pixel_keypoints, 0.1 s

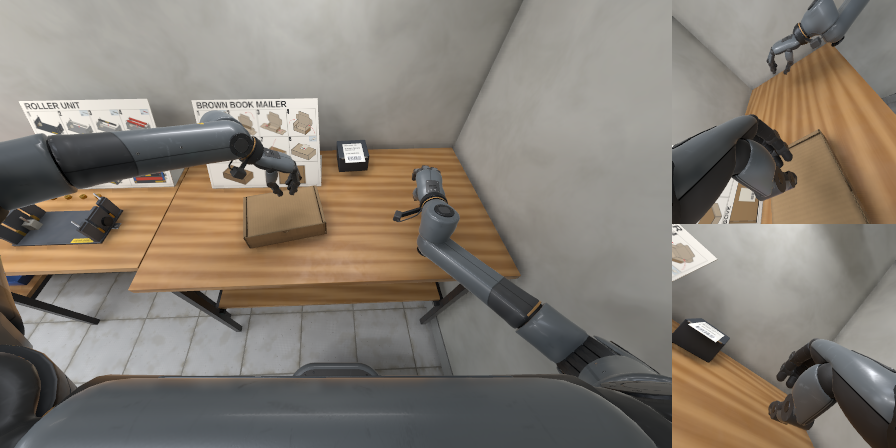R 251 -119 721, 11 -5 99, 10 -99 -6, 30, tips 17 23 124, 26 69 125, 6 70 124, -15 70 121. L -143 -95 654, -5 60 80, -91 31 -29, 15, tips 17 -31 124, 25 -62 125, 6 -63 125, -14 -63 121. Base. Head 0 54. Camera 646, 0 -59 -81

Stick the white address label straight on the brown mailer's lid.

R589434506577455505579427505t500500500i500500500m500500500r500500500 L443396506441452502456446506t500500500i500500500m500500500r500500500 B522501543
